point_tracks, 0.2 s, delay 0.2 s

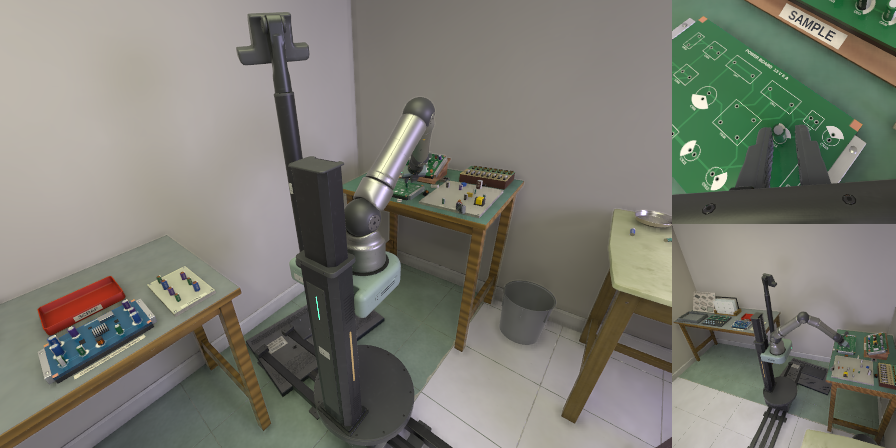R 368 -220 1515, 2 31 95, 100 -9 0, 19. Base. Camera 607, -8 -88 -47
0: (413.4, 167.9, 1.401)
1: (404.1, 179.7, 1.515)
2: (411.9, 179.0, 1.515)
base: (0.000, 0.000, 0.000)

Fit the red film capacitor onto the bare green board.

0: (433.0, 163.8, 1.345)
1: (420.7, 182.7, 1.439)
2: (427.8, 181.1, 1.449)
